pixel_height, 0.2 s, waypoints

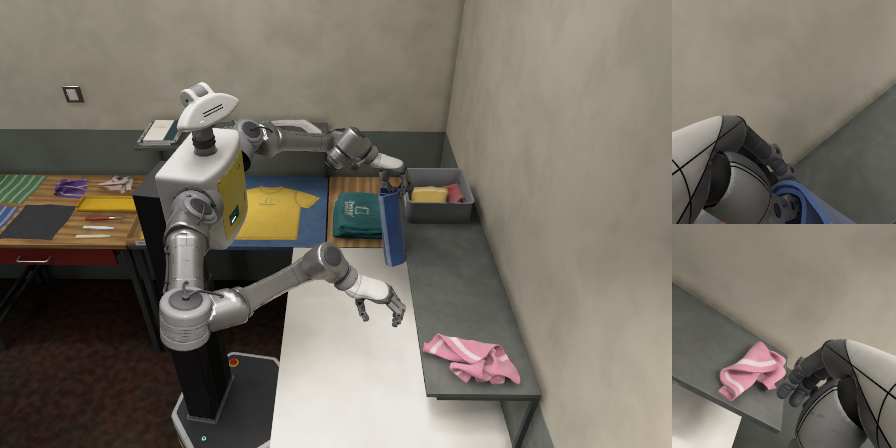R 115 990 913, 17 98 -3, 97 -18 -15, 59, tips 12 13 134, 24 88 136, 6 89 135, -11 89 131. L 202 937 1400, 24 97 -3, -96 24 11, 1, tips 18 -45 133, 27 -61 136, 5 -62 136, -11 -54 132. Base. Camera 1485, 0 61 80, 100 0 0

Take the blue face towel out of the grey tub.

R379315496500500500501t499500500i500500500m500500500r500500500 L397196535500500501499t503473487i495518492m500512494r500500500 B500500500
